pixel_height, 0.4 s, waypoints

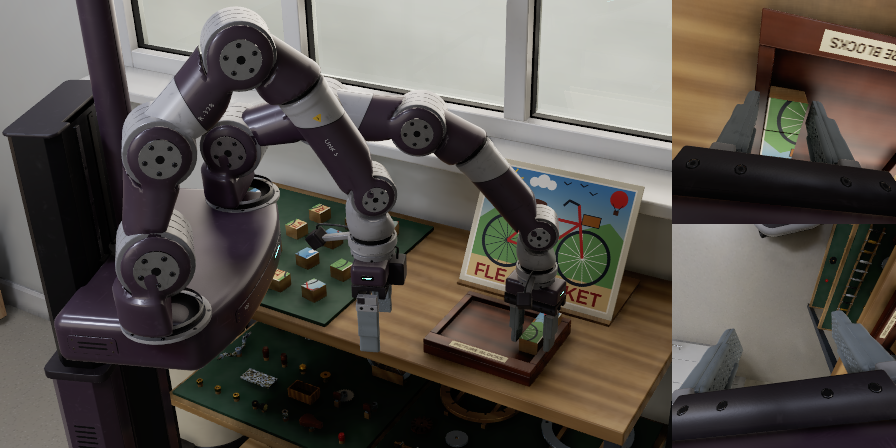R 12 834 1224, 0 100 0, 21 0 98, 94. L 292 1039 1457, -1 100 0, -83 -1 55, 50. Base. Camera 1085, -3 48 88, 100 6 0

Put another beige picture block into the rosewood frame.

R375322251 L531329060
